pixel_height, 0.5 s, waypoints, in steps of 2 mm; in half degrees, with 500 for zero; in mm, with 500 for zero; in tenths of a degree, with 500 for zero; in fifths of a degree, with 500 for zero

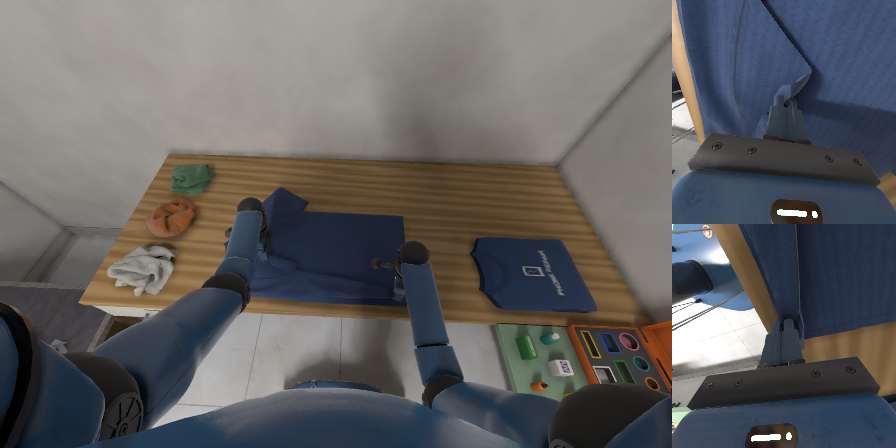R 197 836 318, -1 99 -10, 22 10 97, 4. L -256 860 476, -1 99 -15, 5 15 99, 4. Base. Head 3 54. Camera 1698, 0 81 58, 100 0 0

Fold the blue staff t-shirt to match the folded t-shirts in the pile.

R396288430500542495502 L264254419500500500502 B500500500 E496499
